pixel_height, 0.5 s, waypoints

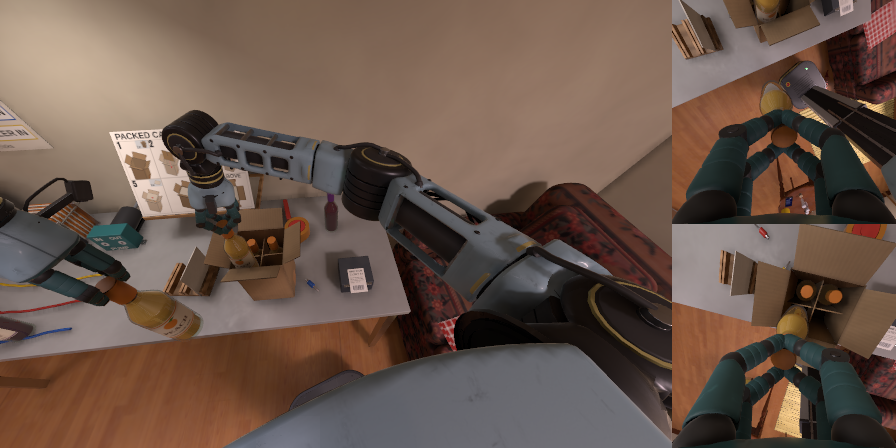R -269 421 329, -16 99 -5, 93 17 32, 0, tips 19 -4 130, 19 5 131, -19 5 129, -19 -5 129. L -327 309 128, 16 99 -5, 95 -17 -27, 0, tips 19 3 130, 19 -6 132, -19 -5 130, -19 5 130. Base. Head -23 52. Camera 835, 0 79 62, 100 0 0

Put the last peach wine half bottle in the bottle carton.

R239250289500510501500t499524484i500463470m500467474r500533474 L105285529t499475483i500539468m500535472r500465472 B500500500
